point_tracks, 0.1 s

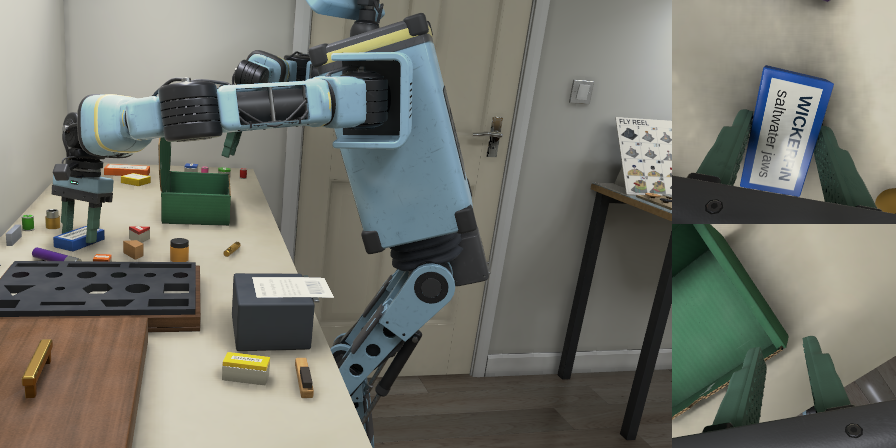R -287 -195 1633, -33 89 30, 18 -25 95, 31. L -521 20 1235, -14 98 16, -94 -18 29, 49. Base. Camera 434, 9 -96 -28
0: (241.0, 107.9, 1.597)
1: (224.8, 151.8, 1.609)
2: (231.3, 149.1, 1.657)
10: (82.7, 174.4, 1.216)
11: (64.5, 229.9, 1.245)
12: (92.3, 236.2, 1.225)
base: (0.000, 0.000, 0.000)

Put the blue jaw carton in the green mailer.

0: (241.0, 108.0, 1.597)
1: (224.8, 151.8, 1.609)
2: (231.3, 149.1, 1.658)
10: (82.6, 174.5, 1.216)
11: (65.5, 230.2, 1.245)
12: (91.3, 236.0, 1.226)
